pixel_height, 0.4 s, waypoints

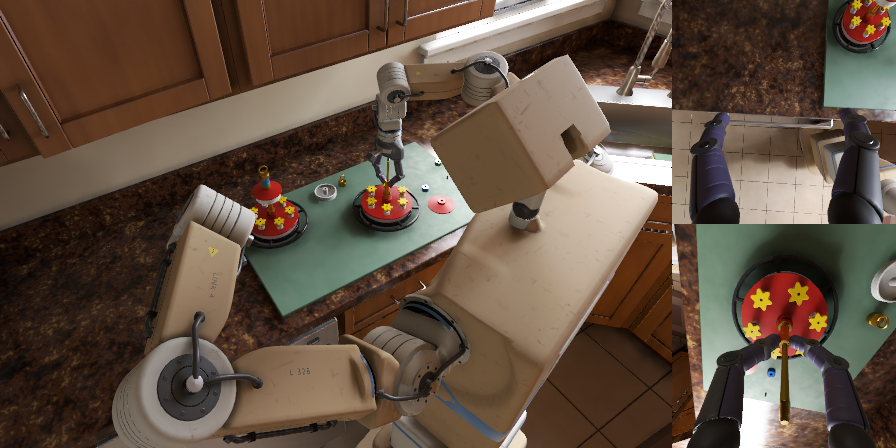R 110 789 962, 1 100 0, -70 1 71, 8, tips 0 -11 146, 0 13 146. L -264 623 495, -28 88 38, 81 0 58, 126, tips 0 75 146, 0 -74 147. Base. Camera 917, -3 70 71, 100 4 0

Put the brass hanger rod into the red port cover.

R387181127500536500492t500509496i500487495 L204279294500500499500 B500500500
